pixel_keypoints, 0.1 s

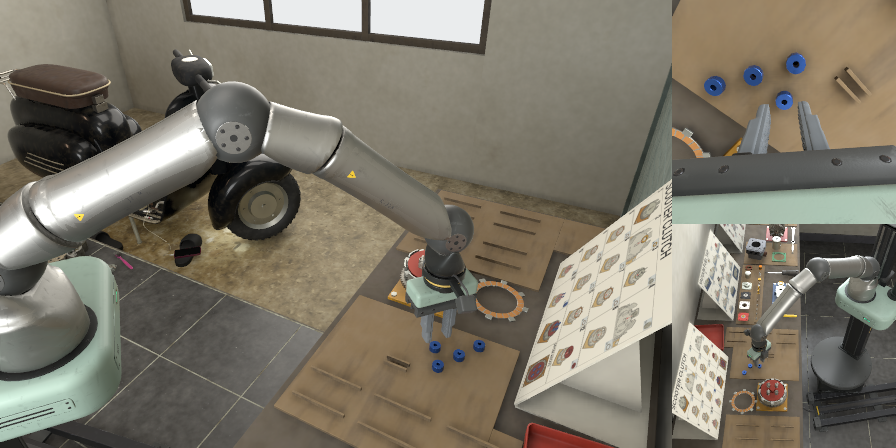R 181 193 914, 3 83 56, -95 20 -24, 28. Base. Camera 1506, -3 -83 -56

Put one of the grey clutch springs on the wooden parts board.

R606555486612630487588639487 B500500500
